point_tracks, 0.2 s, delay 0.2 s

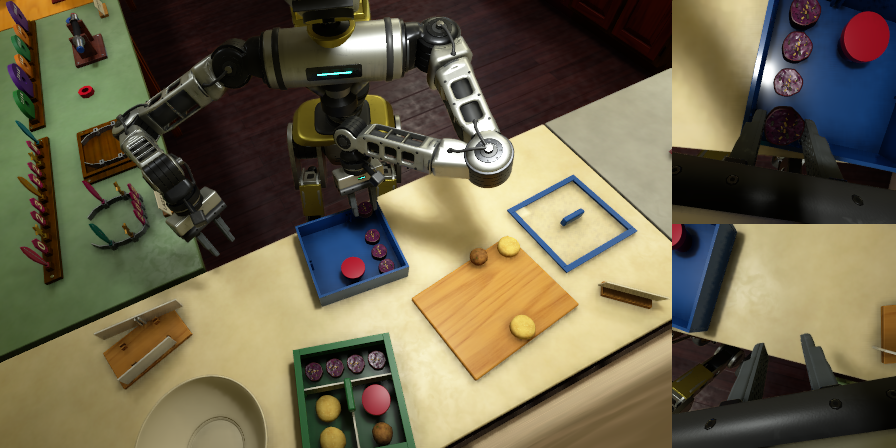R -256 43 929, 35 67 65, -63 69 -37, 36. L 71 -41 1033, 18 74 65, -94 33 -11, 38. Base. Camera 940, -9 -53 -84
0: (189.2, 204.9, 0.850)
1: (229.4, 233.7, 0.939)
2: (211.1, 251.4, 0.919)
10: (356.2, 166.7, 0.955)
11: (352.5, 210.4, 1.030)
12: (374.3, 202.8, 1.036)
base: (0.000, 0.000, 0.000)

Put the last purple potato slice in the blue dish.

0: (189.2, 204.9, 0.850)
1: (229.3, 233.7, 0.939)
2: (211.0, 251.4, 0.919)
10: (356.6, 168.3, 0.960)
11: (353.2, 211.5, 1.035)
12: (374.2, 204.3, 1.041)
